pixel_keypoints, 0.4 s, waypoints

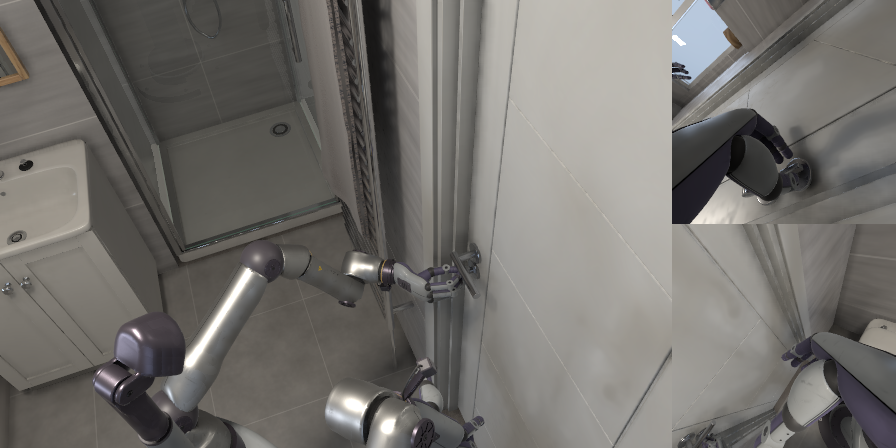R 179 276 1008, 28 -21 94, 64 77 -2, 106, tips 16 -12 136, 28 115 137, 5 116 138, -18 116 134. L 294 125 1524, 95 -31 9, -27 -63 73, 22, tips 17 -32 137, 24 -69 138, 5 -71 138, -14 -71 134. Camera 2215, -12 -63 -77

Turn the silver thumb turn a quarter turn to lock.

R600813500 L580597501623568498628580505t500493500i499509500m500508500r500508500
